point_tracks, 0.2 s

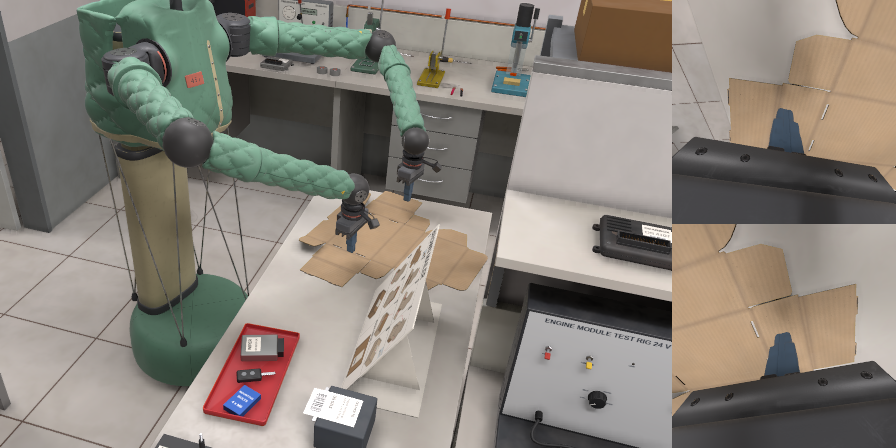R 45 71 1941, -2 81 58, -54 48 -69, 0. L 243 -91 2206, -7 85 52, -54 40 -74, 0. Base. Camera 1180, 4 -84 -55
0: (351.6, 213.9, 1.871)
1: (351.9, 245.0, 1.948)
2: (348.3, 248.3, 1.934)
10: (410.9, 164.6, 2.144)
11: (405.0, 197.3, 2.198)
12: (407.7, 195.1, 2.213)
base: (0.000, 0.000, 0.000)

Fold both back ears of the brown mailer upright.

0: (359.7, 226.1, 1.846)
1: (359.0, 258.0, 1.920)
2: (355.5, 261.4, 1.906)
10: (424.4, 169.8, 2.148)
11: (419.0, 202.1, 2.205)
12: (421.6, 199.7, 2.220)
